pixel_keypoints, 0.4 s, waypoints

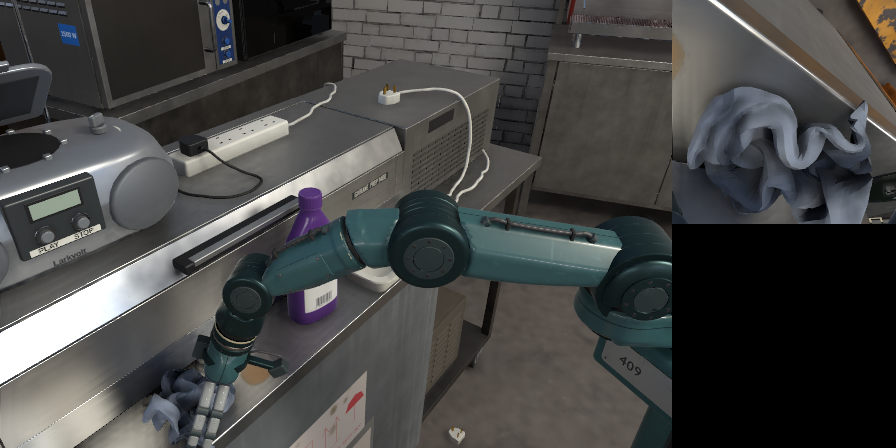R -189 260 801, -37 80 47, 4 52 -85, 106, tips 0 -83 110, 10 80 111, -10 81 111. Camera 670, 0 -85 -52

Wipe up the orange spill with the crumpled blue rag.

R394680502378715502364818502t500505503i500496503m500497503
